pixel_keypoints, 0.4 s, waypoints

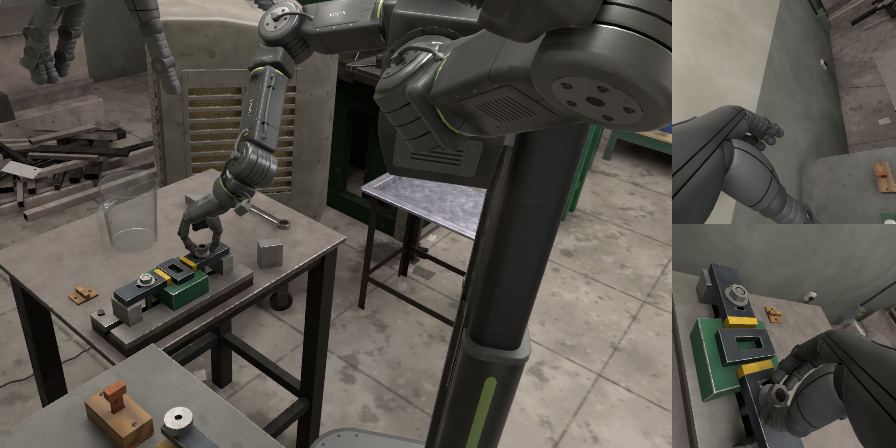R -259 44 1156, -7 85 52, -100 -7 -2, 24, tips 13 20 105, 20 56 105, 5 58 105, -9 36 48, -19 35 43. L -184 -123 493, -8 85 52, 98 15 -10, 81, tips 13 10 103, 18 -89 104, 3 -90 105, -11 -90 102, -24 -88 86. Base. Camera 1548, 8 -85 -52

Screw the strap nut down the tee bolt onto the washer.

R364449502375522517358539485t499498500i500503501m501502500r500497506l501498504 L259092502 B500500500
